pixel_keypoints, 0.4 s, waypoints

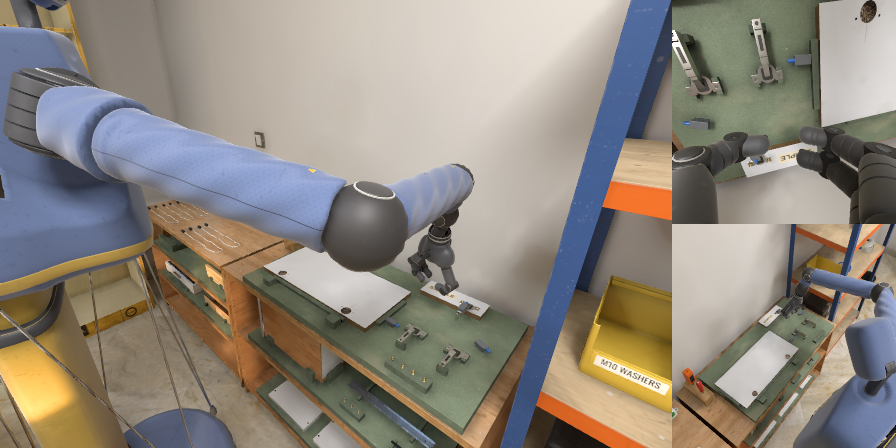R 289 180 1010, 6 79 61, -54 -49 68, 32, tips 0 -28 159, 15 26 160, -15 26 160. Base. Camera 751, -1 -91 -40

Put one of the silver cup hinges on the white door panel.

R619614395622674377604659380t500500500i500500500m500500500 B500500500
